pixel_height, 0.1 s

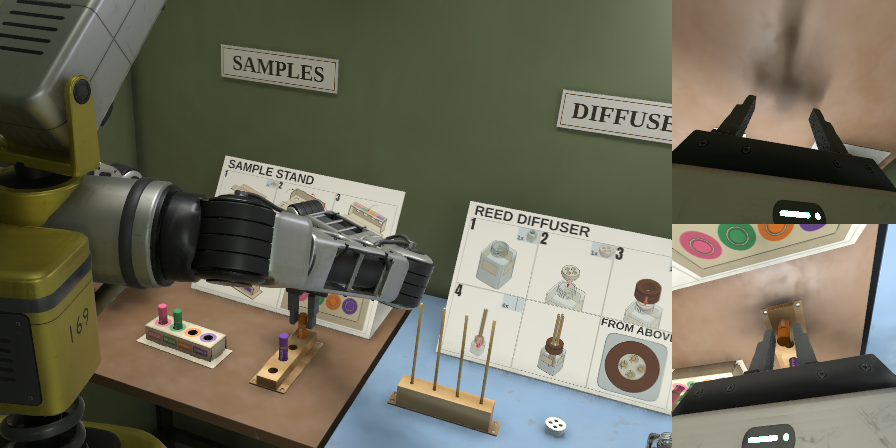R -30 718 1137, 0 100 0, 92 0 -40, 26. L -394 721 1288, 0 100 0, 40 0 92, 75. Base. Camera 782, 2 41 91, 100 -5 0

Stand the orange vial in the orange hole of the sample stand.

R302318063500500500484 B500500500
